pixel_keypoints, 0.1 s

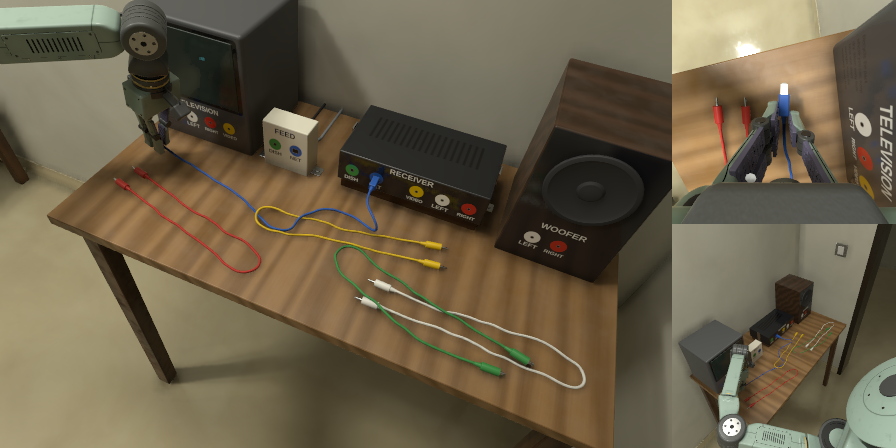R -355 -170 940, -21 56 80, 59 -58 56, 12. Base. Camera 1447, 6 -66 -75

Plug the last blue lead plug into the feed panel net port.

R317279450323361458332354451 B500500500
